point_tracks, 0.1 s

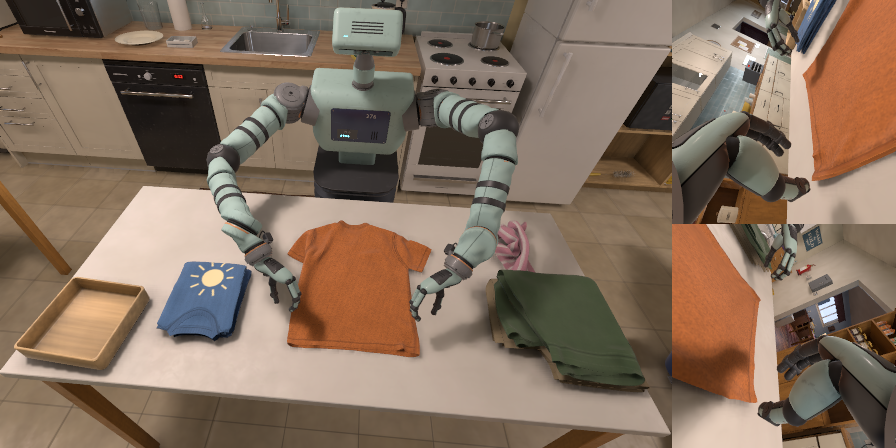R -121 185 817, 5 94 33, 84 15 -53, 40, tips 13 13 104, 18 65 105, 3 66 105. L 208 206 805, -11 93 34, 90 -5 43, 39, tips 13 -14 104, 18 -65 105, 3 -66 105. Base. Camera 1610, 2 -72 -70
0: (278.8, 255.1, 0.777)
1: (274.5, 298.1, 0.833)
2: (293.7, 304.8, 0.802)
3: (0.013, 0.013, 0.104)
4: (0.018, 0.065, 0.105)
5: (0.003, 0.066, 0.105)
10: (435.0, 265.5, 0.765)
11: (434.2, 309.5, 0.818)
12: (414.1, 313.6, 0.793)
13: (0.013, -0.014, 0.104)
14: (0.018, -0.065, 0.105)
15: (0.003, -0.066, 0.105)
base: (0.000, 0.000, 0.000)

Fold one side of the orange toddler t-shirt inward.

0: (278.6, 253.0, 0.782)
1: (274.2, 296.1, 0.837)
2: (294.3, 301.7, 0.809)
3: (0.013, 0.014, 0.105)
5: (0.003, 0.065, 0.105)
10: (434.9, 263.2, 0.769)
11: (434.8, 307.3, 0.822)
12: (413.5, 310.5, 0.799)
13: (0.013, -0.013, 0.104)
